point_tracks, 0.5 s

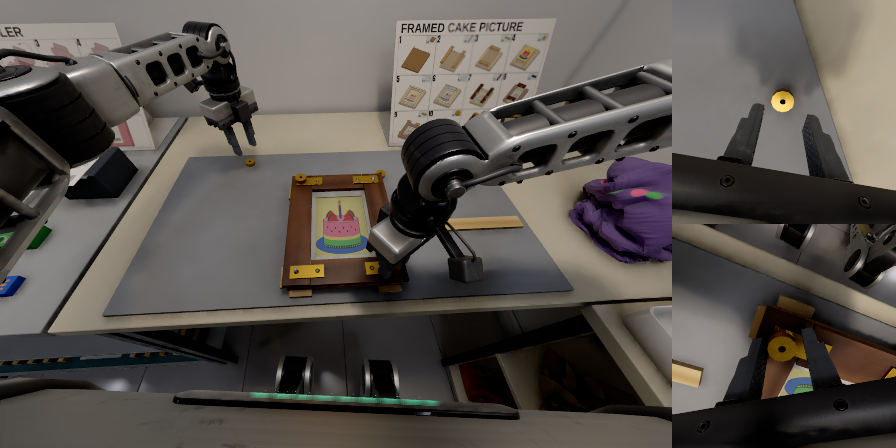R 99 67 382, 0 61 79, -79 48 -37, 35. L -234 -202 575, 0 61 79, 54 -67 51, 38. Base. Head 2 53. Camera 408, 0 -60 -80
0: (412.8, 218.1, 0.287)
1: (404.0, 253.7, 0.392)
2: (381.7, 271.3, 0.372)
10: (225.5, 94.7, 0.480)
11: (252.0, 138.9, 0.590)
12: (234.9, 150.1, 0.560)
base: (0.000, 0.000, 0.000)
head: (0.036, 0.925)

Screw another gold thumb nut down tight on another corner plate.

0: (412.1, 218.3, 0.287)
1: (388.9, 248.6, 0.399)
2: (397.5, 277.2, 0.366)
10: (225.6, 94.8, 0.480)
11: (252.0, 139.0, 0.590)
12: (235.0, 150.1, 0.561)
head: (0.035, 0.923)
